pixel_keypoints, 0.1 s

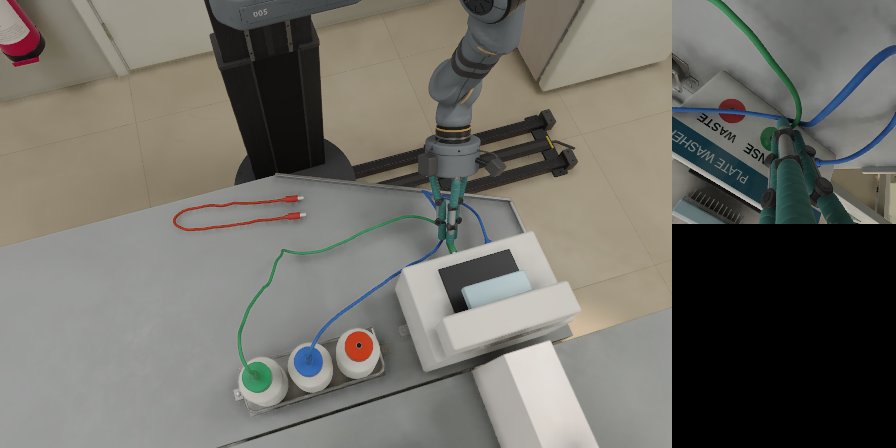R 227 22 1029, 6 90 42, -5 -42 91, 10. Base. Camera 1023, -1 -38 -92

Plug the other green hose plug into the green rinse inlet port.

R614434498614521504611514495 B500500500
